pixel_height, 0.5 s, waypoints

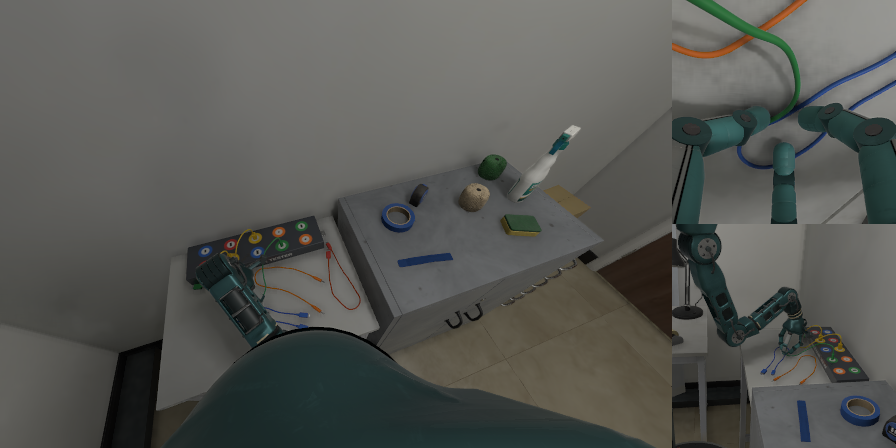R -263 714 247, 8 97 -22, 31 -24 -92, 27, tips 0 -22 153, 19 11 152, -19 11 153. Base. Camera 735, 0 79 61, 100 0 0

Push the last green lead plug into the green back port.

R247319020499500500499t500500500i500500500m499500500 B500500500
